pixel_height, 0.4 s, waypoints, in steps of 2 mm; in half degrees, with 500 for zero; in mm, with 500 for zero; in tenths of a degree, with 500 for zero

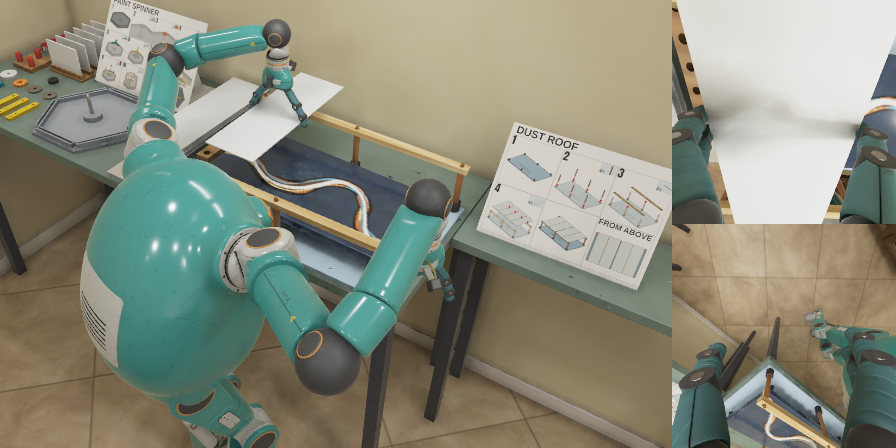R 165 864 792, 0 100 0, -96 0 -29, 126, tips 0 -75 146, 12 74 147, -12 74 147. L -128 937 1544, -1 100 0, 85 1 -52, 126, tips 0 84 140, 12 -83 141, -12 -83 142. Base. Camera 2000, 2 65 76, 100 -3 0

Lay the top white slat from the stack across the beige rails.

R411301568500500500500i500500500m500499500 L305128532499498499499t500480508i500515506m500516507 B500500500
